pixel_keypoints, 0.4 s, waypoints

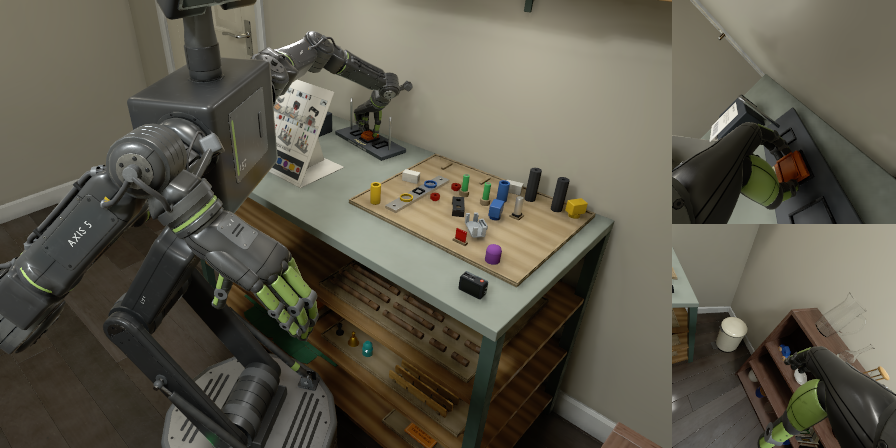R -89 103 650, 1 84 55, 96 14 -23, 96, tips 15 -12 123, 21 106 124, 4 106 125, -13 107 122, -28 104 102. L 119 -322 1860, 1 84 55, 58 44 -68, 34, tips 15 -23 124, 24 -71 125, 6 -71 125, -10 -43 56, -22 -42 51. Base. Camera 801, -1 -84 -55

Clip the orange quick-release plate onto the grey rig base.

R417502500 L534314501536366504529361499t504465487i498518495m499517494r500500500l500500500 B500500500
